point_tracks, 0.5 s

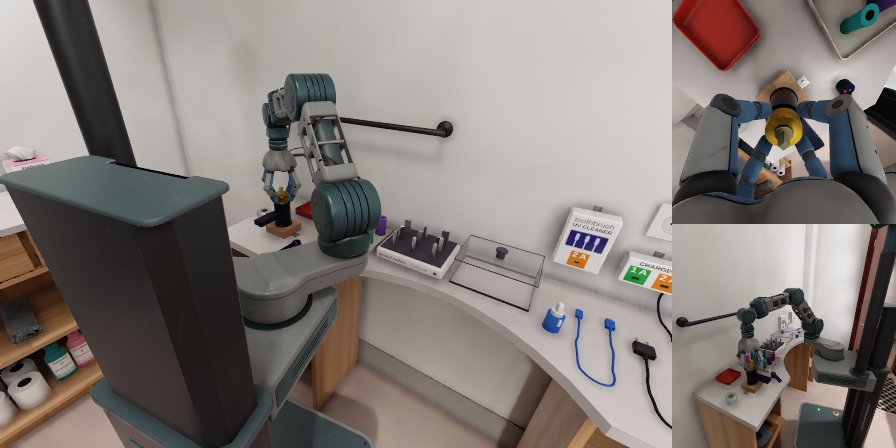R -185 -100 1056, -2 88 47, -49 40 -77, 51, tips 0 -35 156, 36 0 157, 0 35 157, -35 0 157. Base. Camera 1351, 1 -88 -47
0: (278.4, 159.4, 0.999)
1: (287.1, 190.4, 1.083)
2: (274.2, 197.2, 1.028)
3: (0.000, -0.035, 0.156)
4: (0.036, 0.000, 0.157)
5: (0.000, 0.035, 0.157)
6: (-0.035, 0.000, 0.157)
base: (0.000, 0.000, 0.000)

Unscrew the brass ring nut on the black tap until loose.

0: (278.0, 159.2, 0.998)
1: (291.6, 193.9, 1.054)
2: (269.5, 193.3, 1.056)
3: (0.000, -0.037, 0.157)
4: (0.038, 0.000, 0.157)
5: (0.000, 0.037, 0.157)
6: (-0.038, 0.000, 0.157)
